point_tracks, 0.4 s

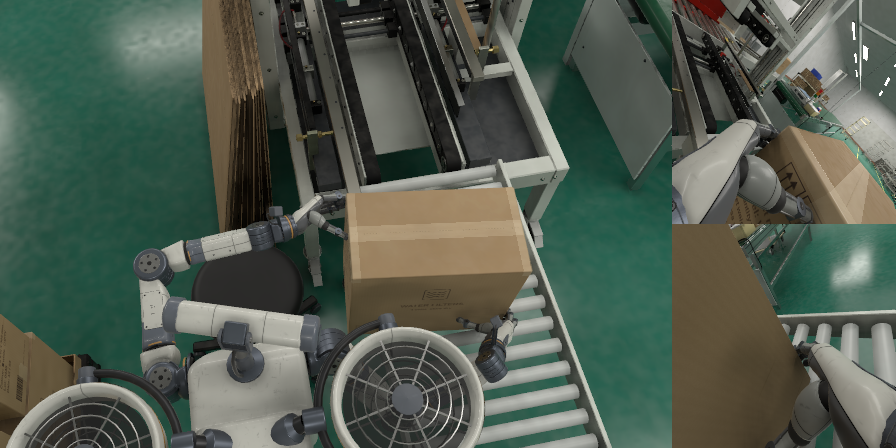R 389 242 1730, -37 -34 86, 93 -11 36, 96, tips 15 -24 116, 22 116 117, 5 117 118, -12 118 115, -28 116 94. L 30 -15 1611, 97 25 3, -20 83 -52, 96, tips 18 8 125, 22 -104 125, 4 -106 125, -13 -107 122, -28 -104 102. Camera 2335, -1 -50 -87
0: (508.8, 336.1, 1.626)
1: (462.8, 317.6, 1.709)
2: (499.8, 310.5, 1.750)
3: (0.015, -0.024, 0.116)
4: (0.022, 0.116, 0.117)
5: (0.005, 0.117, 0.118)
6: (-0.012, 0.118, 0.115)
7: (-0.028, 0.116, 0.094)
10: (300.0, 204.4, 1.608)
11: (342.3, 236.5, 1.582)
12: (351.4, 197.7, 1.641)
13: (0.018, 0.008, 0.125)
14: (0.022, -0.104, 0.125)
15: (0.004, -0.106, 0.125)
16: (-0.013, -0.107, 0.122)
17: (-0.028, -0.104, 0.102)

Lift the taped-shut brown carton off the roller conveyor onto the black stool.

0: (482.2, 334.8, 1.628)
1: (436.3, 317.5, 1.707)
2: (472.9, 308.9, 1.752)
4: (0.022, 0.102, 0.122)
5: (0.005, 0.101, 0.122)
6: (-0.012, 0.112, 0.117)
7: (-0.029, 0.116, 0.094)
10: (276.5, 206.8, 1.601)
11: (320.0, 235.7, 1.579)
12: (327.8, 201.2, 1.632)
13: (0.028, -0.015, 0.128)
14: (0.022, -0.091, 0.127)
